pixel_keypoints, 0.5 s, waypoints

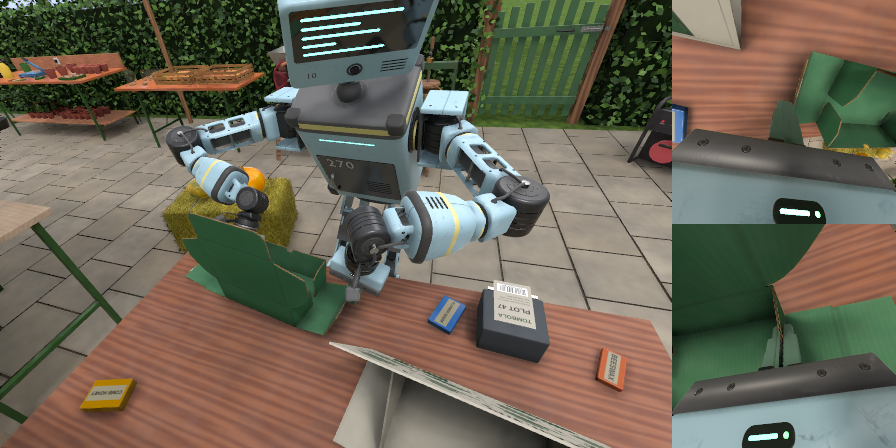R -284 137 856, -24 97 -7, -90 -20 38, 2. L 39 164 692, -8 72 69, -88 -38 29, 0. Base. Camera 657, -9 -78 -62

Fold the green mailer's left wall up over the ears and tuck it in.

R408513504399577509396574505 L513548496485581506507602503 B500500500
